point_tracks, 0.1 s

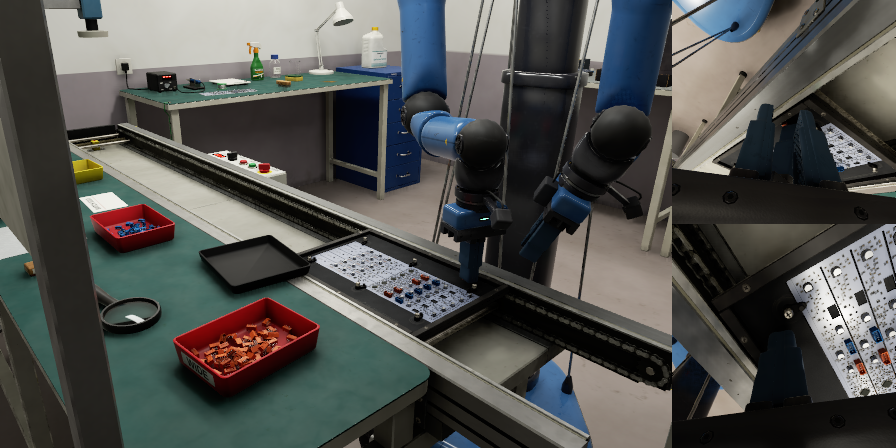R 225 83 926, 0 93 37, -93 14 -34, 0. L 318 39 889, -35 74 57, -36 46 -81, 21. Base. Camera 1215, 0 -93 -37
0: (474.6, 205.4, 0.882)
1: (473.1, 271.2, 0.930)
2: (463.1, 273.2, 0.923)
10: (575.1, 189.2, 0.821)
11: (529.9, 252.9, 0.873)
12: (531.6, 240.7, 0.906)
base: (0.000, 0.000, 0.000)

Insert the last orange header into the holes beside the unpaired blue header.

0: (471.1, 207.2, 0.878)
1: (469.7, 273.1, 0.926)
2: (459.7, 275.1, 0.919)
10: (575.1, 189.5, 0.821)
11: (529.9, 253.2, 0.873)
12: (531.5, 240.9, 0.906)
